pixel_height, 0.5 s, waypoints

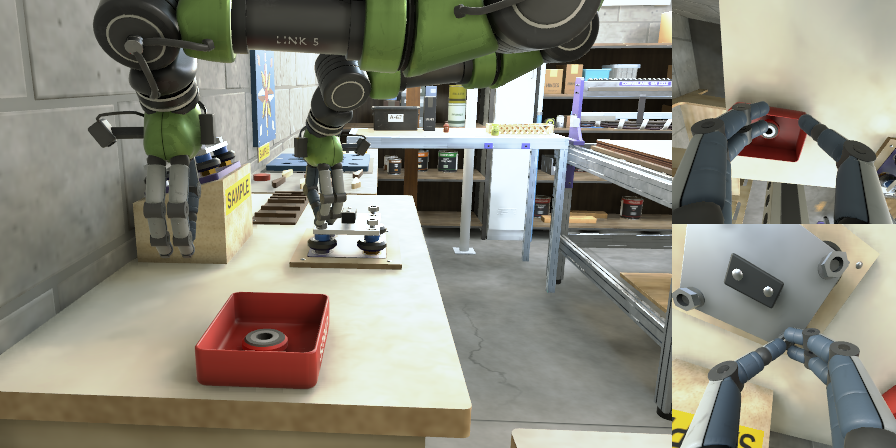R -24 219 944, 0 100 -1, 47 -1 -88, 0, tips 0 -6 141, 12 9 145, -12 10 145. L -170 165 612, 0 100 0, 0 0 100, 32, tips 0 25 145, 12 -25 146, -12 -25 147. Base. Camera 291, 0 24 97, 100 0 0

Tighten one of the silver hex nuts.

R323218067500632499500t500518489i500483491m500482491 L180236126t500500500i500500500m500500500 B500500500
